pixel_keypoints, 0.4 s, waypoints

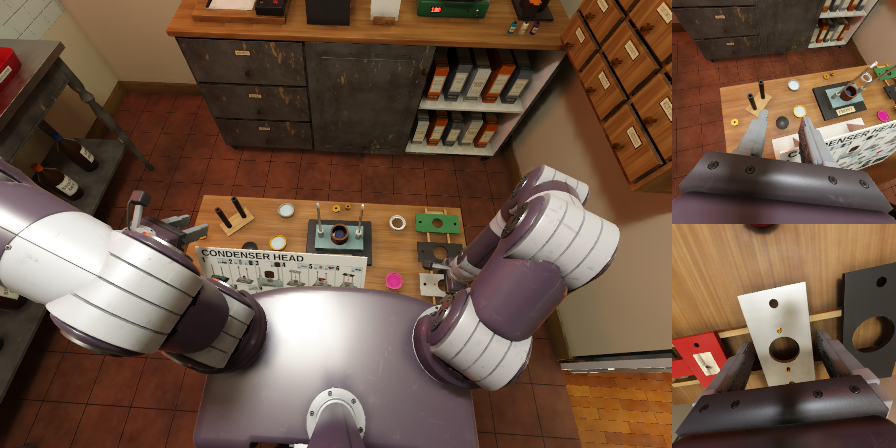R 338 191 923, 0 45 89, 7 -89 45, 89. L -333 5 688, 30 -23 93, 90 39 -19, 44. Base. Head 3 63. Camera 932, 0 -45 -89

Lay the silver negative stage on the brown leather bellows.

R620572500608608508604573492 L312523500368510500347493500 B500500500 E500500
